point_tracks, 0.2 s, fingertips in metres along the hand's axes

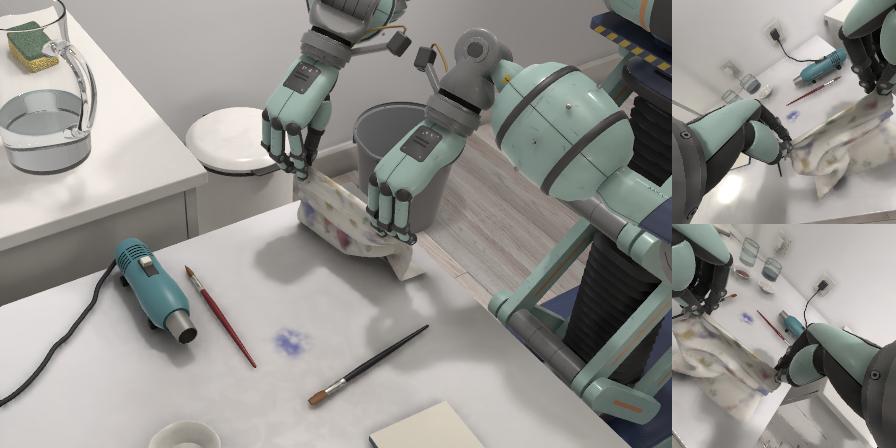R -45 -74 1145, -4 77 64, -62 48 -62, 0, tips 16 41 125, 22 52 126, 3 48 126, -13 47 122. L 71 2 1064, -4 77 64, 72 -42 55, 0, tips 20 -49 121, 23 -59 126, 4 -44 121, -12 -48 121. Camera 786, 5 -77 -64
0: (301.6, 84.0, 1.068)
1: (305.2, 162.0, 1.151)
2: (295.1, 168.8, 1.139)
3 thumb: (0.016, 0.041, 0.125)
4 index: (0.022, 0.052, 0.126)
5 middle: (0.003, 0.048, 0.126)
6 ring: (-0.013, 0.047, 0.122)
10: (403.0, 140.8, 0.987)
11: (400.1, 220.9, 1.069)
12: (388.5, 227.9, 1.058)
13 thumb: (0.020, -0.049, 0.121)
14 index: (0.023, -0.059, 0.126)
15 middle: (0.004, -0.044, 0.121)
16 ring: (-0.012, -0.048, 0.121)

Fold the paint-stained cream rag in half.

0: (313.6, 54.6, 1.058)
1: (317.2, 135.6, 1.141)
2: (306.6, 142.1, 1.129)
3 thumb: (0.020, 0.083, 0.101)
4 index: (0.018, 0.026, 0.113)
5 middle: (0.005, 0.036, 0.119)
6 ring: (-0.013, 0.048, 0.122)
10: (413.5, 111.7, 0.974)
11: (409.9, 195.3, 1.056)
12: (397.8, 201.8, 1.045)
13 thumb: (0.020, -0.076, 0.104)
14 index: (0.020, -0.033, 0.115)
15 middle: (0.005, -0.043, 0.120)
16 ring: (-0.012, -0.048, 0.122)
